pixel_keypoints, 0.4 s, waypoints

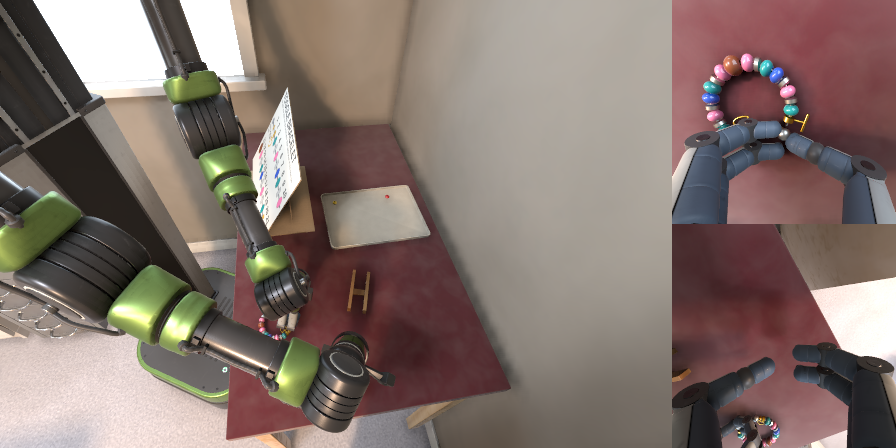R 17 308 628, -2 63 77, -33 73 -60, 17, tips 0 -17 130, 12 17 131, -12 16 131. L -105 220 764, -11 66 74, 23 -71 66, 2, tips 0 10 129, 12 -11 131, -12 -6 129. Base. Camera 732, 2 -64 -77

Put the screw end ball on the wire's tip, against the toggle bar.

R510700499509715497504738502t500500500i500499500m500500500 L458596500456627499454635506t500498499i500504498m500501501 B500500499
